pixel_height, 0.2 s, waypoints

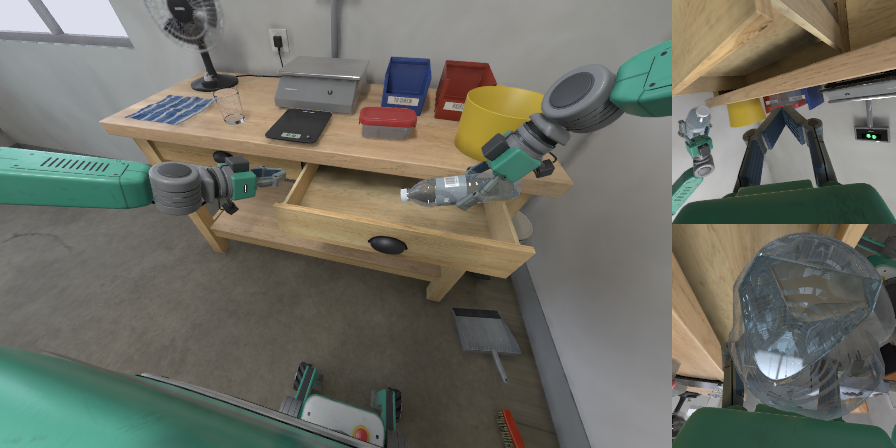R 275 328 372, -40 91 10, -25 0 -97, 56. L -137 333 452, 68 34 65, -69 0 72, 0. Base. Head 14 49. Camera 690, 0 75 66, 100 0 0

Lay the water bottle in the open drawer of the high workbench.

R460192365501500499496 L278174357500500499500 B508490501
